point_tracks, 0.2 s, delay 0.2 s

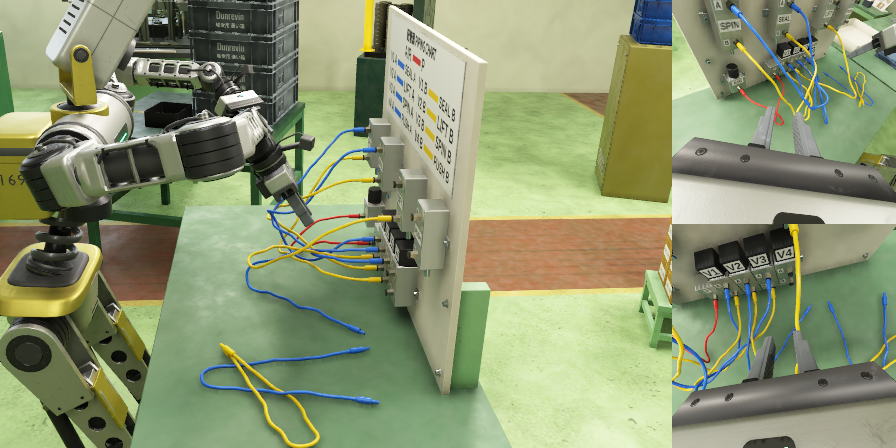R -59 -16 1379, 50 76 41, 14 40 -91, 26. L -178 -223 1714, 64 71 -29, -64 29 -71, 25. Base. Camera 758, 3 -92 -39
0: (272.0, 166.1, 1.330)
1: (303.7, 210.4, 1.400)
2: (306.0, 219.5, 1.358)
10: (232.4, 99.0, 1.749)
11: (255.3, 133.3, 1.698)
12: (268.6, 129.6, 1.730)
base: (0.000, 0.000, 0.000)

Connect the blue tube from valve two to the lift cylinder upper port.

0: (266.8, 215.7, 1.264)
1: (303.1, 255.9, 1.337)
2: (307.3, 266.9, 1.296)
10: (232.4, 98.9, 1.748)
11: (255.3, 133.2, 1.697)
12: (268.6, 129.6, 1.730)
